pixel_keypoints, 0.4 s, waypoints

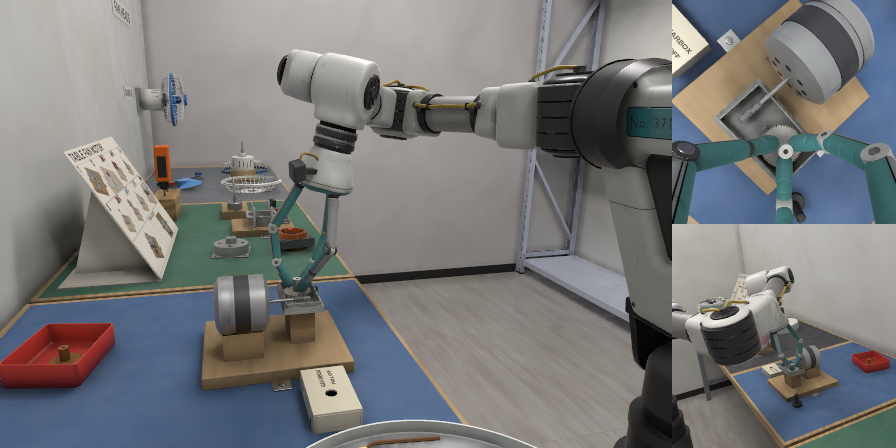R -57 86 729, -25 94 21, -52 -32 79, 9, tips 0 -11 199, 10 6 200, -9 5 199. Camera 357, 0 -97 -24

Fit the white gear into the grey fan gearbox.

R480462495467584492455569502t500494500i505503500m495503500
